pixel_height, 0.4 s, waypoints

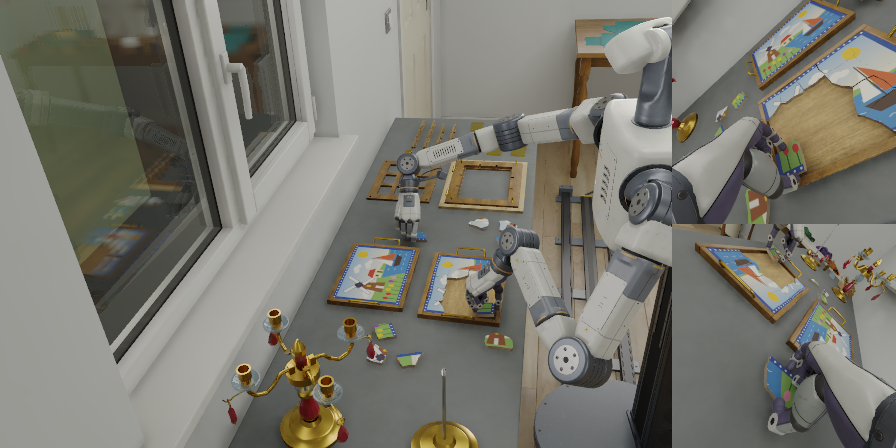R 138 1122 1689, 0 100 0, -13 0 -99, 27, tips 16 17 107, 16 76 108, 6 43 75, -10 40 66, -21 39 59. L 281 1093 1295, 16 99 -4, 97 -16 -19, 25, tips 16 -20 125, 15 -74 125, 6 -45 63, -10 -43 56, -22 -42 51. Base. Camera 1126, -5 53 85, 100 9 0

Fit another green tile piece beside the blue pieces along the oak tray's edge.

R413236003500500500485t500505498i501494499m500500497r500500497l500500497 L484308027500500500485t500487497i502513498m500500500r500500500l501501501 B500500500
